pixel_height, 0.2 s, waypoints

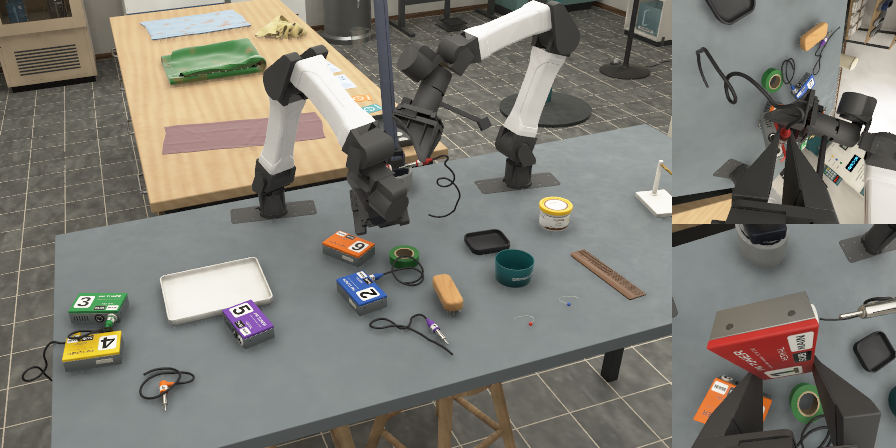R 72 740 1320, 28 82 50, 96 -27 -8, 60. L 158 652 1346, -42 69 -59, -27 -72 -64, 12. Camera 831, -2 51 86, 100 4 0

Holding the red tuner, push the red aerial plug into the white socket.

R383202092499500500490 L411160171499500502490
